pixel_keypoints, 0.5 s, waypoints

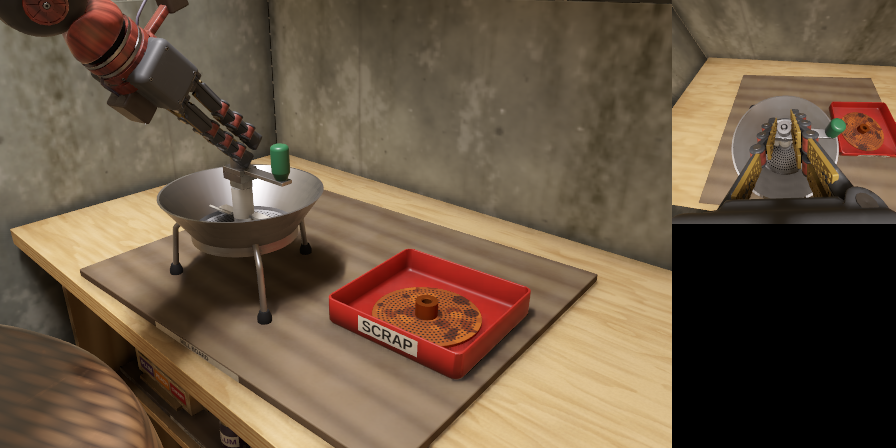R -126 -99 724, 47 37 80, 80 22 -56, 22. Camera 405, -2 -91 -40

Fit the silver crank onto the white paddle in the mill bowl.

R331313507382386513415397499
